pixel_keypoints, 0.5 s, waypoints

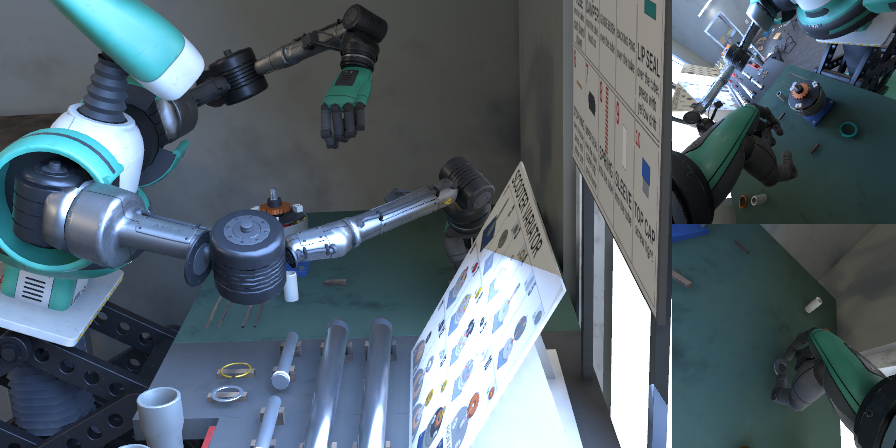R 192 95 1607, 7 95 32, 11 -32 94, 14, tips 17 27 107, 17 66 108, 7 45 63, -10 43 56, -22 42 51. L 10 -133 1806, 8 94 32, 41 -33 85, 15, tips 17 -25 106, 17 -68 107, 6 -43 74, -10 -40 66, -22 -39 59. Base. Camera 626, -7 -94 -32

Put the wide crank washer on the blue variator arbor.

R556392513556506518563500507t500505498i501494498m500500500r500501500l500500500 L498283500509381500501389500t499500500i500500500m500500500r500499500l500500500 B500500500
